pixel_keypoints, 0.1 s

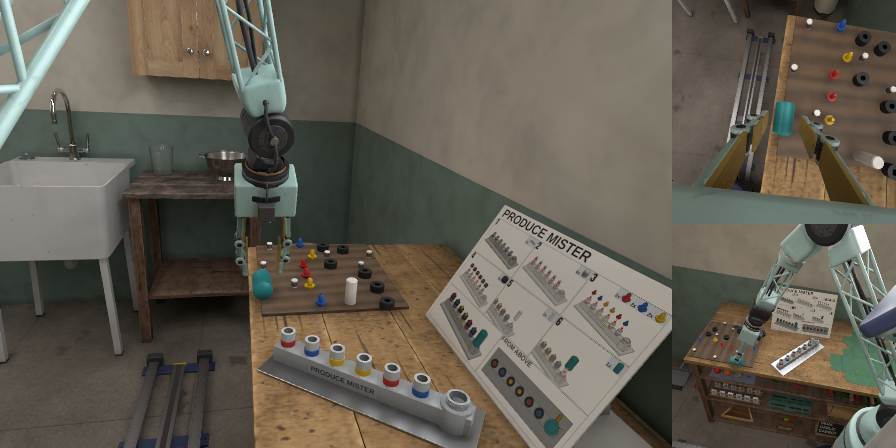R -166 89 992, -13 77 62, 98 -1 22, 62. Base. Camera 1374, 6 -94 -33

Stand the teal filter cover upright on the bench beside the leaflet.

R428498502408560502444557502 B500500500
